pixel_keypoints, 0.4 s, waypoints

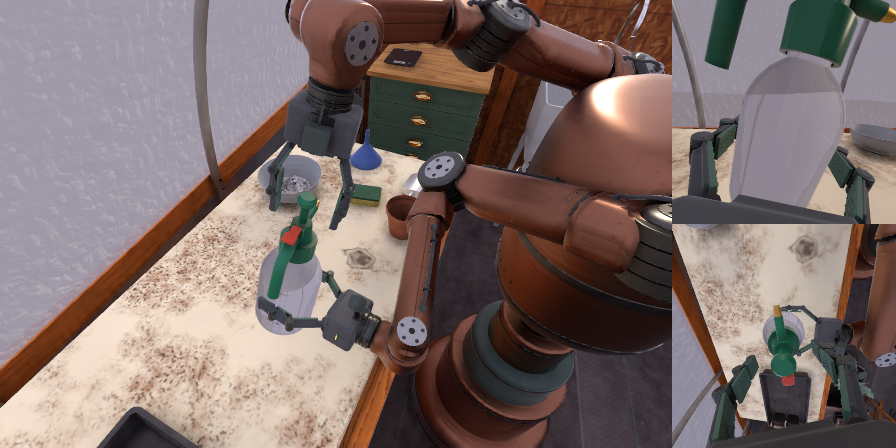R -50 -25 570, -22 75 62, 95 30 -2, 92. L -108 121 700, -86 -40 31, 48 -47 74, 117. Camera 737, -1 -69 -72

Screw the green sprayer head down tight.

R475444588432513571492536583 L497627498464560494427616504
